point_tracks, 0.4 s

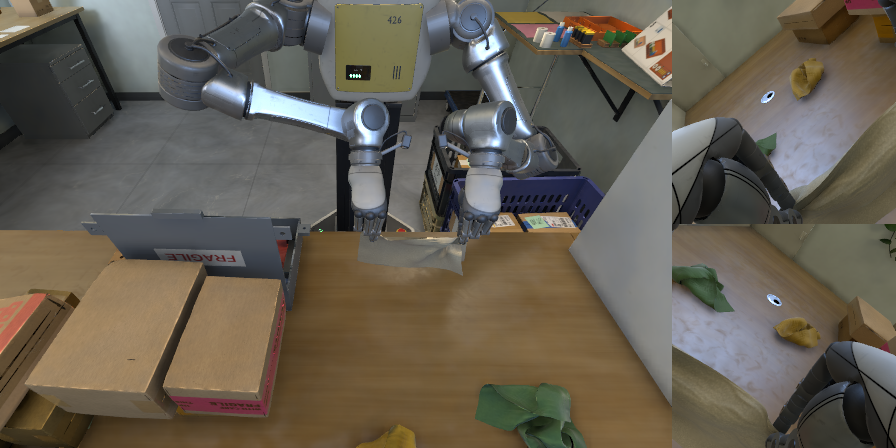R 76 20 738, 1 73 69, 1 69 -73, 0, tips 17 43 133, 18 59 134, 7 49 68, -11 46 61. L 269 25 730, 1 73 69, 15 -68 72, 0, tips 17 -43 133, 18 -59 134, 7 -49 68, -11 -47 60. Base. Camera 682, -1 -72 -69
0: (374.6, 187.8, 0.656)
1: (370.3, 229.1, 0.745)
2: (371.1, 235.7, 0.731)
3: (0.017, 0.043, 0.133)
4: (0.018, 0.059, 0.134)
5: (0.007, 0.049, 0.068)
6: (-0.011, 0.046, 0.061)
10: (477.4, 189.9, 0.648)
11: (461.2, 231.6, 0.738)
12: (462.2, 238.2, 0.723)
13: (0.017, -0.043, 0.133)
14: (0.018, -0.059, 0.134)
15: (0.007, -0.049, 0.068)
16: (-0.011, -0.047, 0.060)
base: (0.000, 0.000, 0.000)

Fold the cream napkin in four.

0: (374.3, 203.5, 0.623)
1: (369.9, 244.8, 0.712)
2: (370.7, 252.0, 0.698)
3: (0.018, 0.054, 0.129)
4: (0.019, 0.049, 0.131)
10: (482.2, 206.5, 0.616)
11: (464.7, 248.0, 0.705)
12: (465.8, 255.2, 0.691)
13: (0.017, -0.052, 0.131)
14: (0.019, -0.051, 0.131)
15: (0.007, -0.048, 0.068)
